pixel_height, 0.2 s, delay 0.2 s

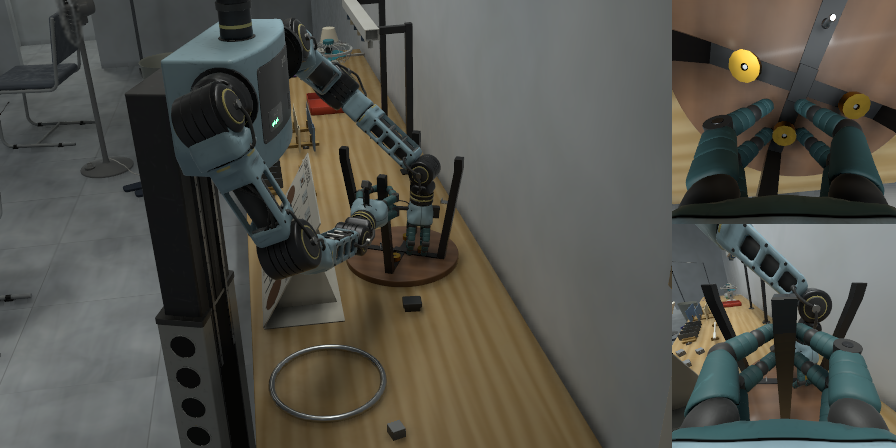R 69 775 1642, 36 0 93, 93 0 -36, 12, tips 19 -13 129, 19 15 130, -19 15 129, -19 -13 129. L 159 983 1758, -10 100 0, 4 0 100, 21, tips 18 18 131, 19 -19 131, -19 -20 131, -19 21 131. Base. Camera 1025, -2 46 89, 100 5 0

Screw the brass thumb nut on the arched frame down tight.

R381195251500500500488t500535475i500450449m500451449r500548449 L415246043500513500479t500465476i500549461m500552452r500447451 B500500500
